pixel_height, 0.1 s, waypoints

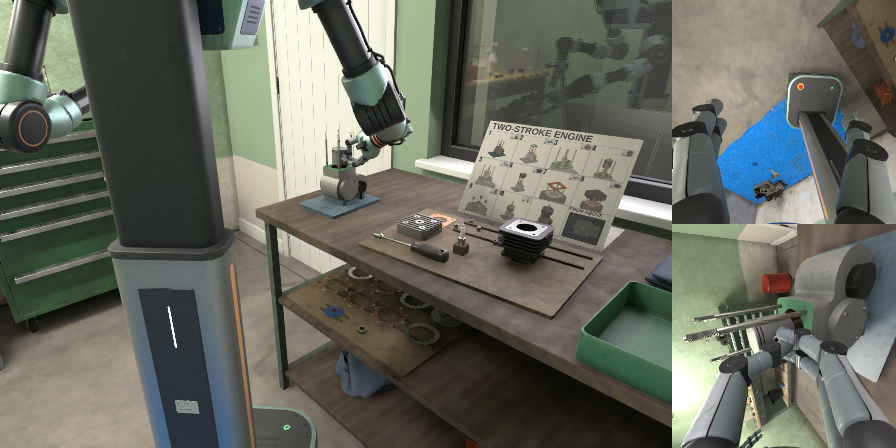R 26 372 1393, -58 52 62, 36 85 -38, 0, tips 0 1 141, 12 0 144, -12 1 144. L -532 337 1135, 1 100 0, 100 -1 -8, 126, tips 0 75 145, 12 -74 147, -12 -74 147. Base. Camera 540, -1 40 92, 100 2 0

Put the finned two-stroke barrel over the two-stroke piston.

R347157168t500516487i500486492m500487492 L135174203501500500500 B500500501
